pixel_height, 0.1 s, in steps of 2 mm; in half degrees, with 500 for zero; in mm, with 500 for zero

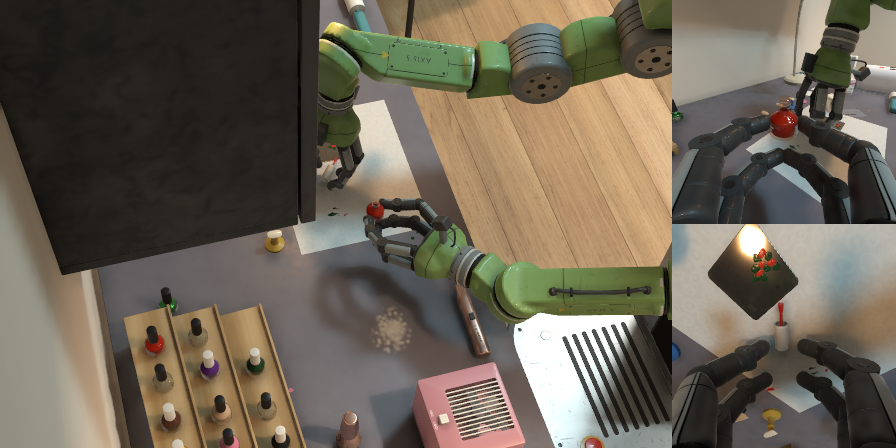R 21 1534 1097, -8 98 -19, 91 -1 -41, 25, tips 18 -20 146, 18 21 147, -18 20 146, -18 -20 146. L 107 1463 955, -78 17 60, 61 0 79, 22, tips 18 18 146, 18 -20 146, -18 -5 145, -18 5 145. Camera 2319, 2 84 54, 100 -3 0

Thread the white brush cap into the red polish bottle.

R323175387500501501501t500500500i500500500m500499500r500501500 L379220428500500500485t500480491i500528487m500526484r500474484
